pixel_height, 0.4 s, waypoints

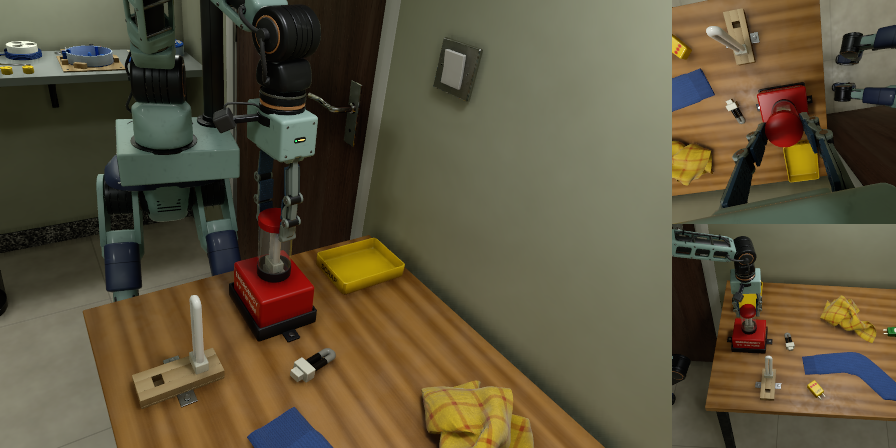R -51 404 648, -1 100 0, -61 0 79, 56. Camera 597, 6 53 85, 99 -11 0

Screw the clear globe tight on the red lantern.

R276217192500601500491
